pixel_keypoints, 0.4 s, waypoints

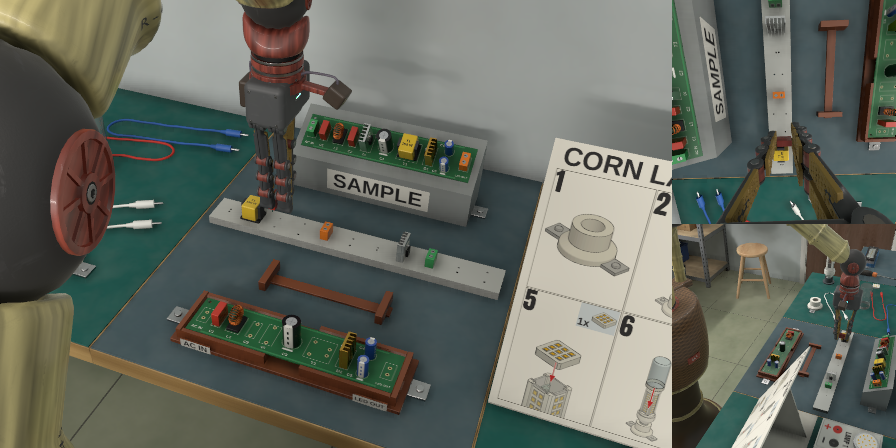R -75 -47 980, -2 78 63, -34 59 -73, 23. Camera 1520, 2 -78 -63

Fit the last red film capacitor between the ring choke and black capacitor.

R423421347435530360422560359
